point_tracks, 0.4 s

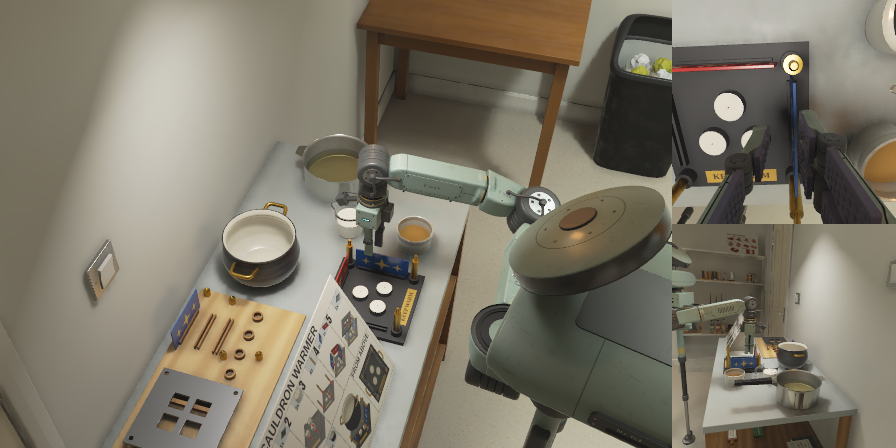R 83 47 1877, 1 70 71, 35 -67 65, 24. Base. Camera 1506, -1 -69 -72
0: (371.3, 206.6, 1.792)
1: (367.2, 249.4, 1.863)
2: (373.2, 236.6, 1.892)
base: (0.000, 0.000, 0.000)

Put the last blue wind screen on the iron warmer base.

0: (340.3, 210.6, 1.755)
1: (334.4, 253.6, 1.826)
2: (345.5, 242.5, 1.852)
